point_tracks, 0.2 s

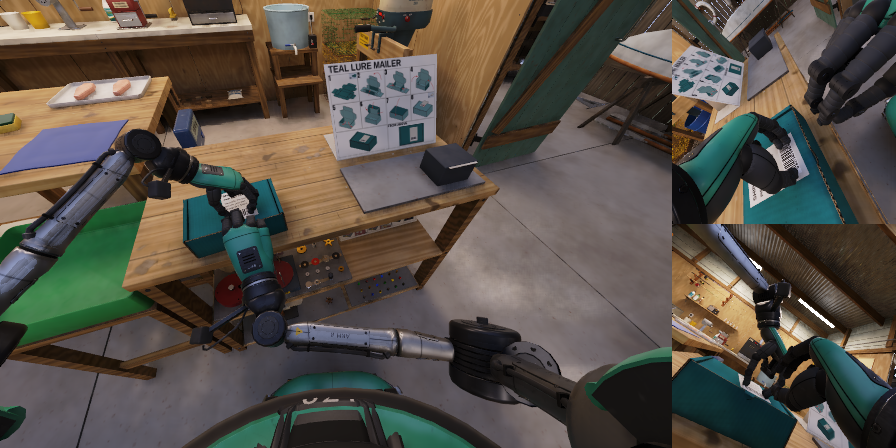R -203 9 473, -35 -36 86, -17 -88 -44, 17, tips 15 31 125, 24 63 125, 6 62 125, -10 40 66, -21 39 60. L -241 -33 556, 0 64 77, -90 34 -29, 37, tips 15 -21 124, 24 -73 125, 6 -73 125, -10 -40 66, -22 -39 59. Base. Head -3 46. Camera 495, 0 -64 -77
0: (237.8, 255.1, 0.369)
1: (242.0, 234.9, 0.481)
2: (235.7, 219.6, 0.465)
3: (0.015, 0.031, 0.125)
4: (0.024, 0.063, 0.125)
5: (0.006, 0.062, 0.125)
6: (-0.010, 0.040, 0.066)
7: (-0.021, 0.039, 0.060)
10: (219.1, 170.0, 0.464)
11: (226.3, 213.4, 0.548)
12: (249.6, 206.0, 0.564)
13: (0.015, -0.021, 0.124)
14: (0.024, -0.073, 0.125)
15: (0.006, -0.073, 0.125)
16: (-0.010, -0.040, 0.066)
17: (-0.022, -0.039, 0.059)
base: (0.000, 0.000, 0.000)
head: (-0.056, 0.798)

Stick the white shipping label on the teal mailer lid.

0: (237.7, 255.4, 0.369)
1: (241.9, 235.0, 0.480)
2: (235.6, 220.0, 0.464)
6: (-0.010, 0.040, 0.065)
10: (218.9, 170.2, 0.464)
11: (226.0, 213.7, 0.548)
12: (249.3, 206.3, 0.565)
14: (0.024, -0.072, 0.126)
16: (-0.010, -0.041, 0.066)
17: (-0.021, -0.039, 0.059)
